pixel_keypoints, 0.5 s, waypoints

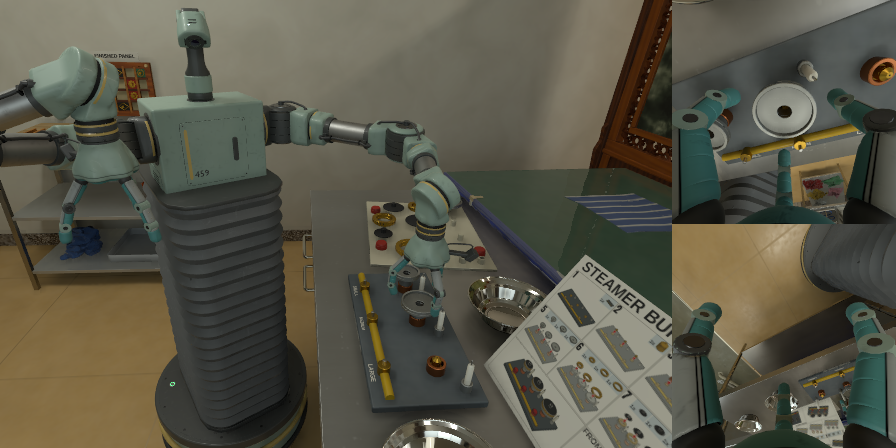R -376 0 698, -2 89 46, 83 -24 51, 142, tips 0 -82 147, 71 41 147, -71 41 147. L 191 156 896, -2 89 45, 28 44 -85, 106, tips 0 62 147, 54 -31 147, -52 -30 147. Base. Camera 641, 2 -89 -45

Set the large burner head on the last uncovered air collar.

R269400501 L599476606606563603580523598t500503500i503498500m496498500 B500500500
